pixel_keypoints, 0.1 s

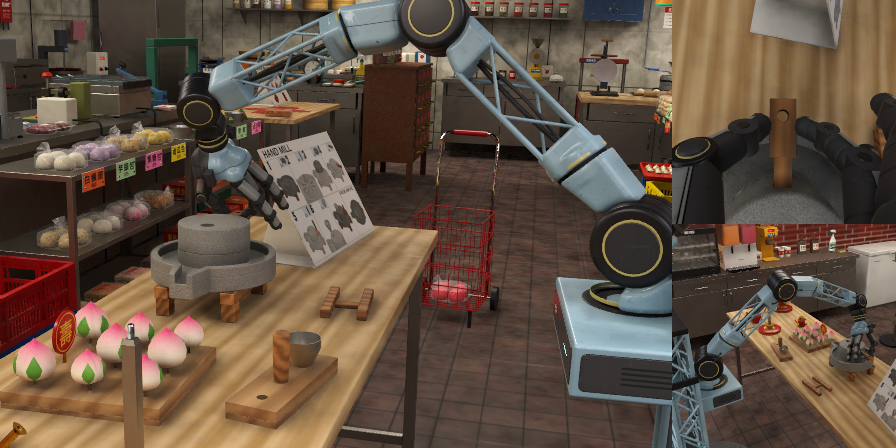R -209 -28 1769, 16 73 66, 96 2 -26, 22, tips 0 -25 176, 30 93 177, 0 21 178, -30 94 177. Camera 539, 3 -97 -22

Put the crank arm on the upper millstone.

R384413497392479496405480498t500512496i500501500m500480492r500500500
